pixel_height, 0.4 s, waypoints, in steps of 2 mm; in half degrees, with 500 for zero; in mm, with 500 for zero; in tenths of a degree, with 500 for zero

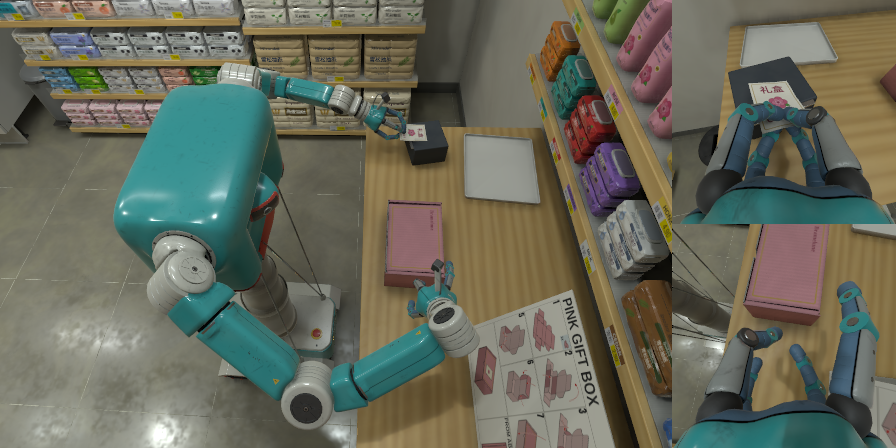R 166 867 378, -4 72 70, 74 49 -47, 17, tips 0 -12 124, 73 0 123, 0 19 123, -49 0 123. L 165 931 943, 88 43 -22, 12 -63 -77, 0, tips 0 6 122, 9 0 119, 0 -6 122, -9 0 120. Base. Camera 1891, -4 84 54, 100 5 0

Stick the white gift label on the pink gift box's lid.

R426288511499500501501i500500500m500500500r500500500 L398121498503500512500t500495498i500500501m500507496r502501499
